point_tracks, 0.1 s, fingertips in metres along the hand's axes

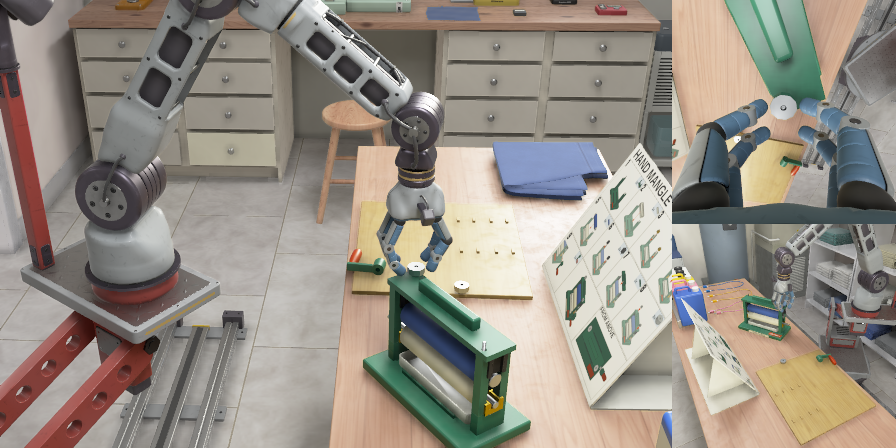R 131 62 1464, 1 88 47, -98 10 -16, 35, tips 18 -25 147, 18 26 147, -18 25 146, -18 -25 147. Base. Camera 947, -1 -88 -47
0: (414.5, 196.4, 1.407)
1: (427.9, 258.0, 1.468)
2: (396.6, 261.4, 1.460)
3 thumb: (0.018, -0.025, 0.147)
4 index: (0.018, 0.026, 0.147)
5 middle: (-0.018, 0.025, 0.146)
6 ring: (-0.018, -0.025, 0.147)
base: (0.000, 0.000, 0.000)

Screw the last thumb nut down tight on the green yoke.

0: (415.1, 192.3, 1.405)
1: (428.4, 254.3, 1.466)
2: (397.1, 257.6, 1.457)
3 thumb: (0.018, -0.026, 0.147)
4 index: (0.018, 0.026, 0.146)
